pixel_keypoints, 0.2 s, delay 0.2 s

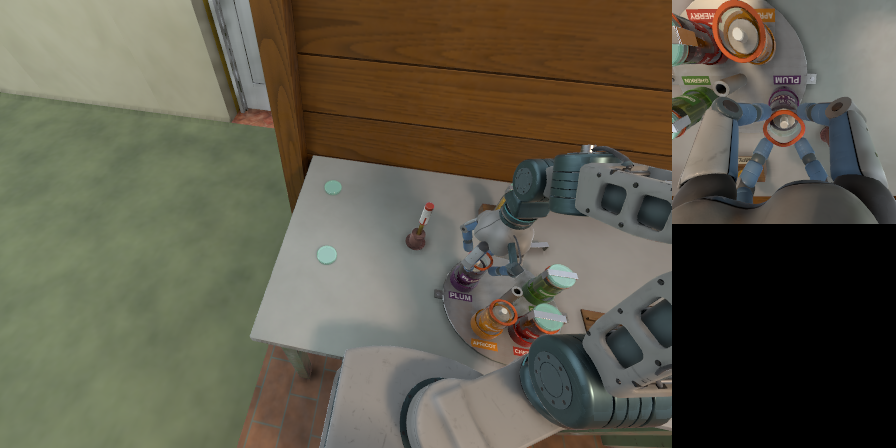R 336 78 701, 0 57 82, -55 -69 47, 52, tips 0 -36 157, 36 0 158, 0 36 157, -36 0 157. Base. Camera 757, 0 -57 -82

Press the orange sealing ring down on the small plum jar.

R664513523652569523631539517t500500500i500500500m500499500r500500500 B500500500
